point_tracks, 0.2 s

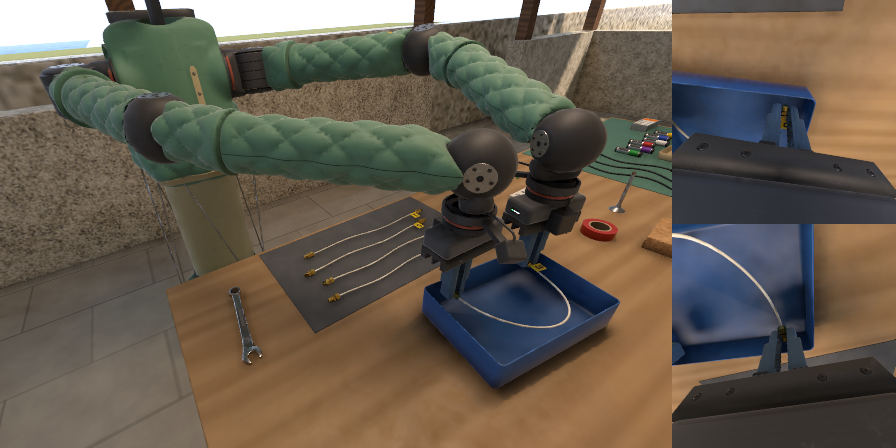R 185 101 519, 4 84 54, -87 30 -40, 10. L 334 58 571, 5 84 54, 95 -21 24, 10. Camera 1232, -5 -84 -54
0: (464.4, 223.2, 0.454)
1: (458.3, 282.9, 0.525)
2: (444.6, 290.1, 0.513)
10: (546.4, 195.7, 0.506)
11: (532.6, 254.3, 0.575)
12: (518.7, 258.3, 0.567)

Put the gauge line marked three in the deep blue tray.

0: (461.7, 239.7, 0.468)
1: (454.1, 296.8, 0.537)
2: (445.2, 301.7, 0.529)
10: (542.0, 211.1, 0.520)
11: (526.9, 267.2, 0.587)
12: (517.9, 269.9, 0.583)
